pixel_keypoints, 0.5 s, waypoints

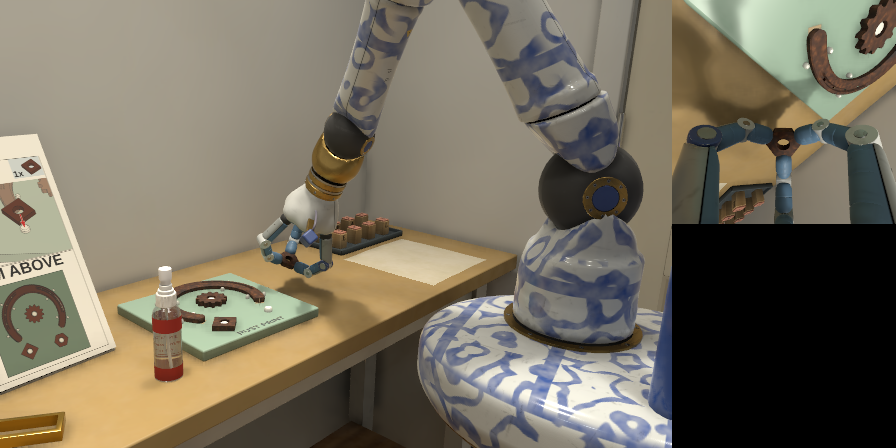R -80 63 1047, -40 77 50, -77 -57 28, 27, tips 0 -22 132, 18 10 132, -19 10 132. Base. Camera 383, 3 -97 -26

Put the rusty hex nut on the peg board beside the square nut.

R456477439446592423431578427t500504498i495497497m505498497 B500500500
